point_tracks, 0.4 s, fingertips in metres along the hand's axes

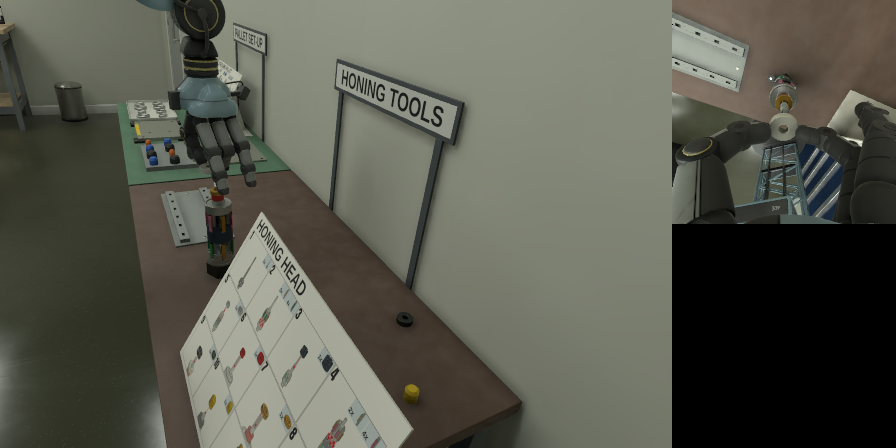R -256 -116 824, -7 88 47, 71 38 -59, 29, tips 0 -28 158, 30 100 174, 0 24 160, -30 100 174. Camera 580, 9 -87 -48
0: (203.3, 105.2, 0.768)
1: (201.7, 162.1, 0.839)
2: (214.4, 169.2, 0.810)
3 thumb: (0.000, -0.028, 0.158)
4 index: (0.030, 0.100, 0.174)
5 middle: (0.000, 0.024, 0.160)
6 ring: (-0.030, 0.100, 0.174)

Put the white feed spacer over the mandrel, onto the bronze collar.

0: (211.3, 105.7, 0.779)
1: (210.9, 162.9, 0.845)
2: (219.9, 167.8, 0.825)
3 thumb: (0.000, -0.025, 0.157)
5 middle: (0.000, 0.020, 0.159)
